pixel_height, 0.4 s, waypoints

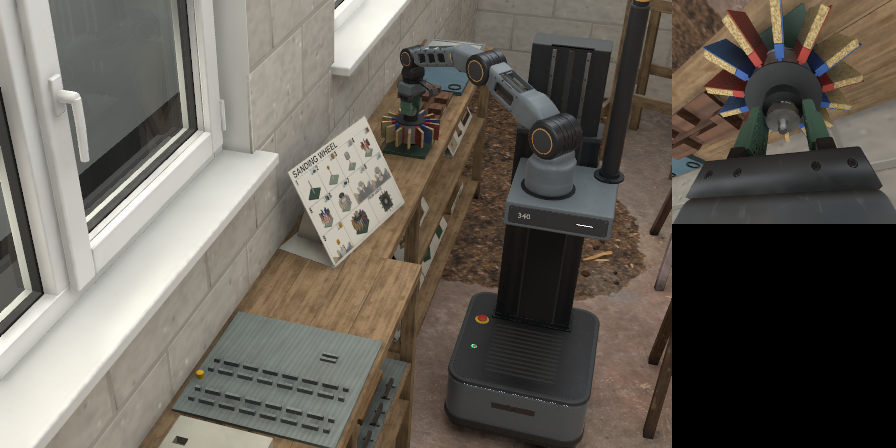R 257 1288 2815, -1 100 0, -62 0 -78, 44. Base. Camera 1437, 0 53 85, 100 0 0

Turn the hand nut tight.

R410108148500500500456 B500500500
